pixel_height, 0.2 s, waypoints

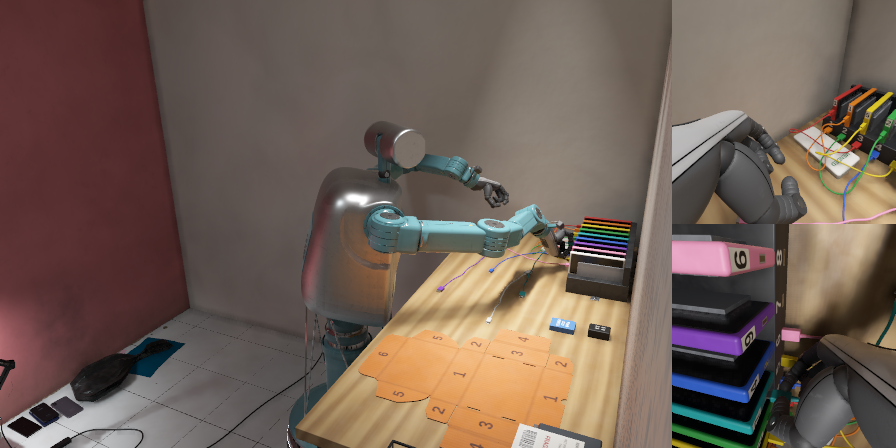R 765 722 1712, 93 9 37, -10 99 2, 1, tips 16 35 106, 19 58 109, 7 44 63. L 577 645 1895, 39 79 -48, -78 0 -63, 10, tips 18 -29 106, 17 -65 108, 7 -44 74. Base. Camera 804, -2 34 94, 100 5 0

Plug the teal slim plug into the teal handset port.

R573243080501500503499t505525482i506476480m500500500 L502206159500500500501t500500500i501500500m500501500 B500500500
